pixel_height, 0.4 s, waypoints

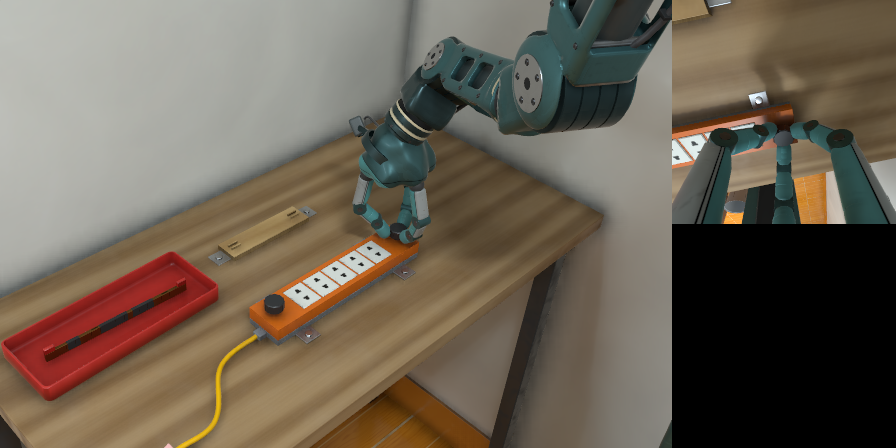R 124 687 893, 11 99 -1, 99 -11 6, 18, tips 0 -18 151, 15 9 151, -14 8 151. Base. Camera 733, 3 61 79, 100 -5 0

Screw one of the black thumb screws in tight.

R397226047501600499485t500515492i484489490m515489490 B500500500
